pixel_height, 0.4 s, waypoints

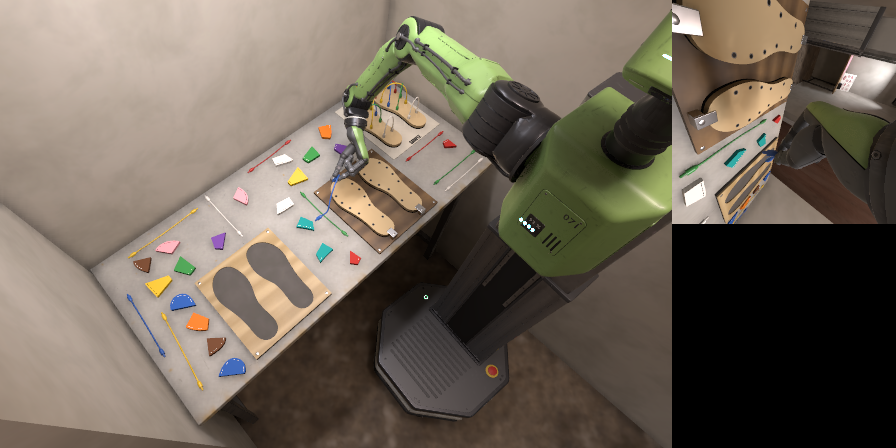R 18 976 713, -67 41 -62, 74 30 -60, 0, tips 16 39 125, 16 54 126, 7 44 68, -10 41 60. Base. Camera 1105, 1 87 49, 100 -1 0

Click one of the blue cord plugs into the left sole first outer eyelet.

R338174125499504497500t500510497i501493498m500500499r500501499 B500500500
